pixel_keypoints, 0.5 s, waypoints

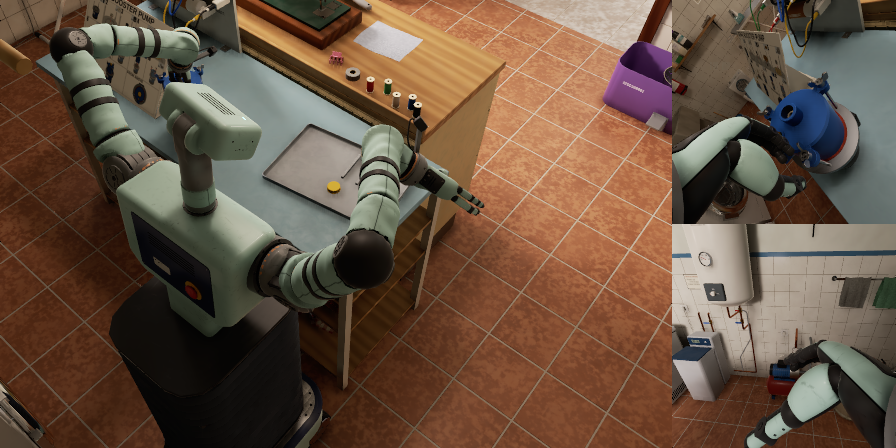R 250 -65 1274, 57 12 81, 59 63 -51, 81, tips 13 -10 103, 18 89 104, 3 90 105. L -426 -376 1796, 11 71 70, 71 44 -55, 25, tips 13 -20 105, 20 -58 105, 6 -58 105. Base. Camera 1438, 1 -62 -79

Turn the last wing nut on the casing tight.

R595433499604427499639472499i500500500 L343240510347303507350294508t500500500i501501500
